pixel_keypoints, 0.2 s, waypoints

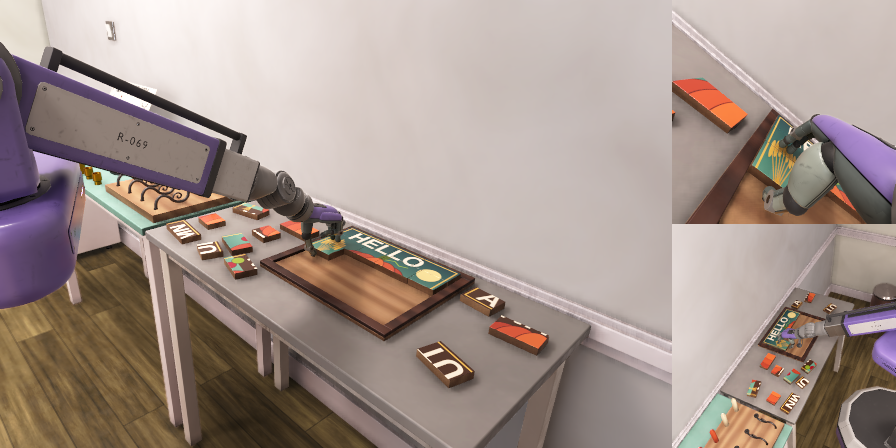R -27 45 1137, 13 84 53, 70 -46 54, 57, tips 15 11 122, 24 84 123, 6 83 123, -8 30 74, -18 31 66. Base. Camera 1258, 2 -92 -40

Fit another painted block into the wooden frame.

R480451495t500500500i500500500m500500500r500501503l500501502 B500500500
